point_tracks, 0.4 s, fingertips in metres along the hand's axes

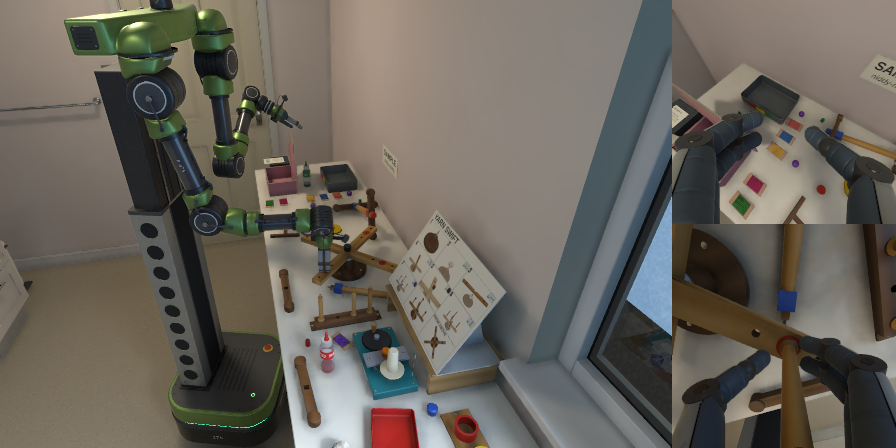R -37 143 1479, 2 86 51, -4 51 -86, 29, tips 0 -22 145, 12 24 146, -12 23 146. L -185 -451 1902, 58 28 77, 67 37 -64, 42, tips 0 30 145, 12 -29 147, -12 -29 147. Base. Camera 996, -2 -86 -51
0: (323.3, 234.7, 1.417)
1: (324.9, 259.3, 1.499)
2: (324.0, 267.5, 1.458)
3 thumb: (0.000, -0.022, 0.145)
4 index: (0.012, 0.024, 0.146)
5 middle: (-0.012, 0.023, 0.146)
10: (276.2, 111.3, 1.810)
11: (298.5, 125.5, 1.882)
12: (290.3, 122.5, 1.922)
13 thumb: (0.000, 0.030, 0.145)
14 index: (0.012, -0.029, 0.147)
15 middle: (-0.012, -0.029, 0.147)
base: (0.000, 0.000, 0.000)

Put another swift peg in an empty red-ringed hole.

0: (323.0, 224.8, 1.398)
1: (324.6, 250.6, 1.478)
2: (323.7, 258.1, 1.440)
3 thumb: (0.000, -0.022, 0.146)
4 index: (0.012, 0.020, 0.146)
5 middle: (-0.012, 0.020, 0.146)
13 thumb: (0.000, 0.029, 0.145)
base: (0.000, 0.000, 0.001)
